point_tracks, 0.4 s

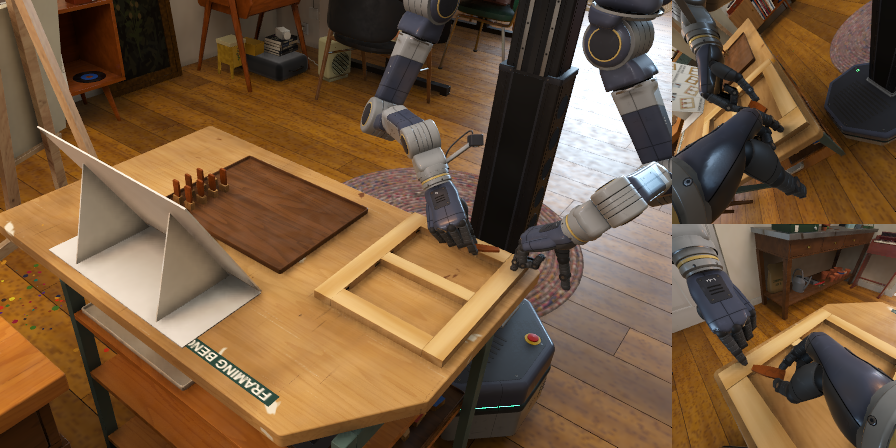R 273 42 1230, 51 74 43, -14 57 -81, 5, tips 15 33 124, 16 61 125, 7 45 63, -11 42 56, -22 41 51. L 392 96 1199, 2 85 53, 78 32 -53, 63, tips 15 9 124, 15 -94 126, 6 -44 74, -10 -40 66, -21 -39 60. Base. Camera 778, 3 -82 -56
0: (445.5, 198.4, 1.178)
1: (471.4, 240.4, 1.240)
2: (471.9, 247.8, 1.220)
3: (0.015, 0.033, 0.124)
4: (0.016, 0.061, 0.125)
5: (0.007, 0.045, 0.063)
6: (-0.011, 0.042, 0.056)
7: (-0.022, 0.041, 0.051)
10: (546.5, 220.0, 1.136)
11: (557.3, 280.2, 1.177)
12: (516.3, 264.8, 1.222)
13: (0.015, 0.009, 0.124)
14: (0.015, -0.094, 0.126)
15: (0.006, -0.044, 0.074)
16: (-0.010, -0.040, 0.066)
17: (-0.021, -0.039, 0.060)
base: (0.000, 0.000, 0.000)

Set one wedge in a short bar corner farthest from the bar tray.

0: (443.7, 214.7, 1.202)
1: (469.8, 255.6, 1.261)
2: (470.1, 261.7, 1.245)
3: (0.016, 0.044, 0.121)
4: (0.017, 0.051, 0.121)
6: (-0.010, 0.042, 0.056)
7: (-0.021, 0.041, 0.051)
10: (546.1, 221.3, 1.137)
11: (557.2, 281.2, 1.178)
12: (517.5, 266.8, 1.221)
14: (0.016, -0.088, 0.127)
